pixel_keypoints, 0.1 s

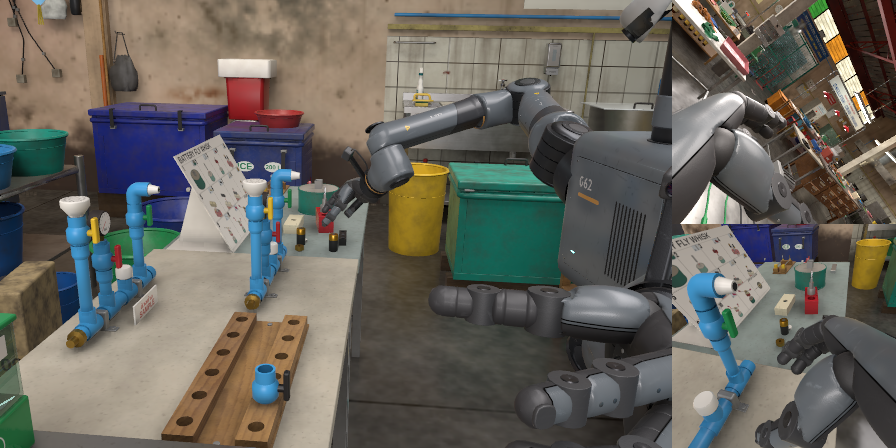R -17 -20 1332, -67 70 26, 8 -28 96, 65, tips 16 5 123, 27 87 125, 6 88 125, -13 40 67. L 72 61 272, -99 -6 -13, -10 -30 95, 96, tips 17 13 122, 29 -106 123, 6 -107 125, -18 -107 121. Base. Camera 479, 2 -96 -29

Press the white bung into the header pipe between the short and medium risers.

done
